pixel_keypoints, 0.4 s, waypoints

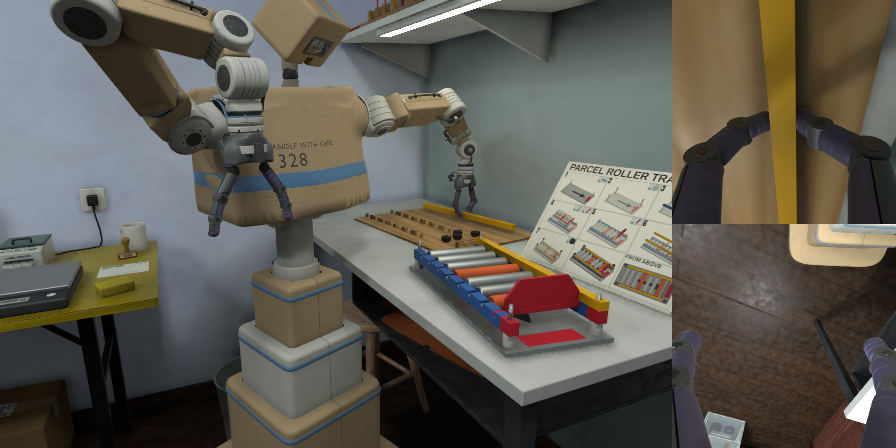R -144 -7 794, 3 97 24, 75 -18 63, 126, tips 0 -74 146, 0 74 147. L 475 -40 1693, 4 97 25, 87 -15 46, 13, tips 0 14 145, 0 -15 146. Base. Camera 428, -3 -97 -24

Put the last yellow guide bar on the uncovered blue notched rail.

R412389500i500500500 L627404484627453482624453486t500474485i500538476 B500500500
